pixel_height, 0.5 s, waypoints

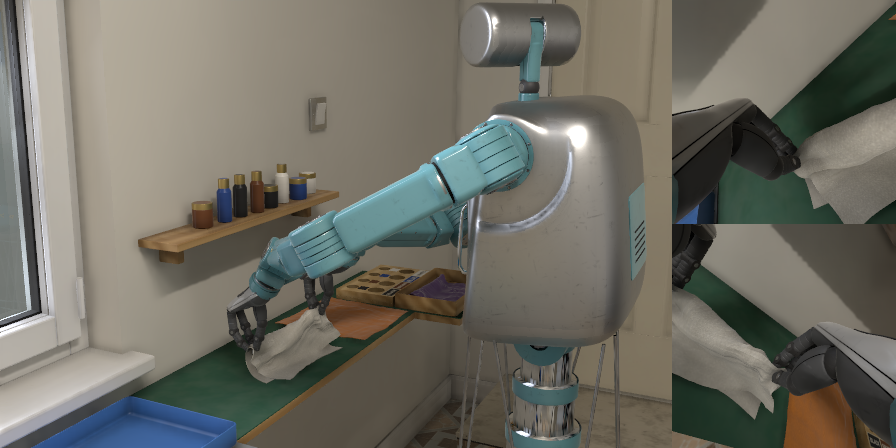R -39 581 1768, 0 100 0, -78 0 63, 0, tips 15 43 123, 25 52 125, 5 53 124. L -186 611 1635, 5 100 -3, 88 -6 -47, 0, tips 15 -30 124, 20 -43 123, 5 -45 125. Base. Camera 678, 0 21 98, 100 1 0

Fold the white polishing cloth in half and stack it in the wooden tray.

R321309098500501500500t503521490i494483492m500493496 L249343067500500500500t501491498i499502499m500500499 B500500500
